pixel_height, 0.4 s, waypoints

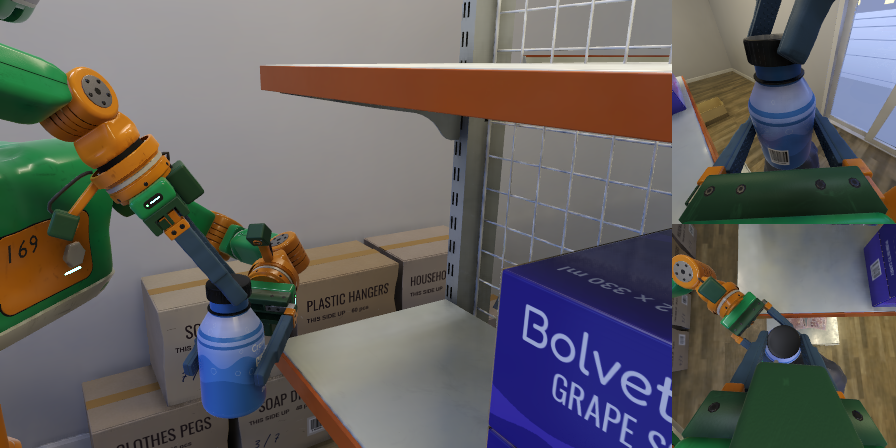R -116 228 538, 51 84 19, 36 0 -93, 47. L -121 323 522, -21 23 -95, -98 -2 22, 71. Camera 385, 0 29 96, 100 0 0

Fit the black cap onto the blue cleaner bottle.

R229282155500500500490 L226366062500500500490
